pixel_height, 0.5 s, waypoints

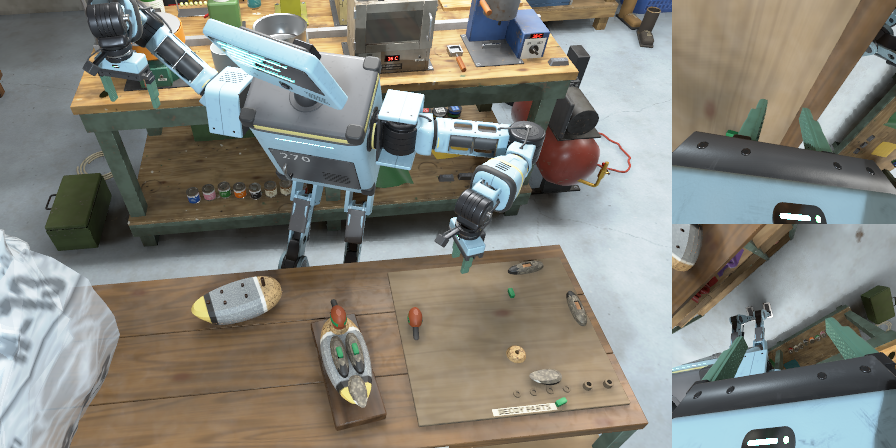R -518 776 1140, 0 100 0, -96 0 27, 110. L 317 1135 895, 0 100 0, -27 0 96, 46. Base. Camera 1221, -1 74 67, 100 1 0

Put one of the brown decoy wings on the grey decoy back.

R133098444500500500500 L527257058501503499500
